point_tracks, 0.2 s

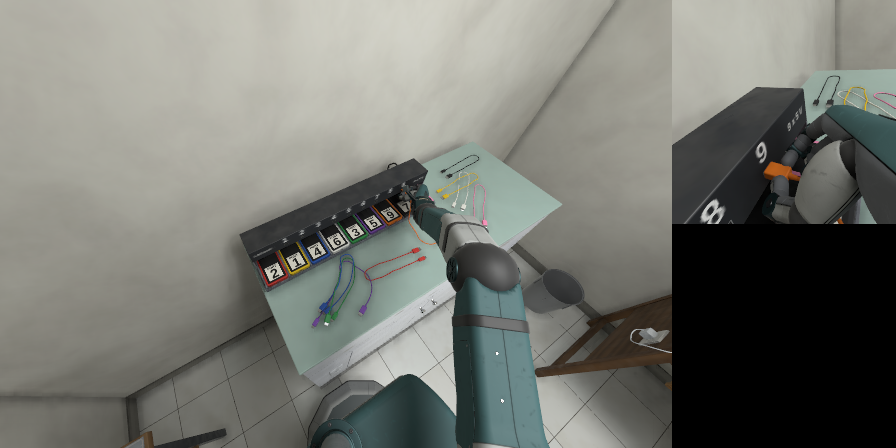R 258 -121 956, -46 -13 88, 80 -50 35, 4, tips 17 34 106, 18 60 108, 7 45 63. Base. Head 60 55. Camera 784, 0 -57 -82
0: (427.4, 192.1, 0.851)
1: (400.5, 192.7, 0.952)
2: (404.8, 189.9, 0.960)
3: (0.017, 0.034, 0.106)
4: (0.018, 0.060, 0.108)
5: (0.007, 0.045, 0.063)
base: (0.000, 0.000, 0.000)
head: (1.049, 0.960)

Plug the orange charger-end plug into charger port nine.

0: (426.7, 192.0, 0.851)
1: (400.2, 192.6, 0.953)
2: (403.9, 190.2, 0.960)
3: (0.017, 0.036, 0.105)
4: (0.018, 0.058, 0.107)
5: (0.007, 0.044, 0.064)
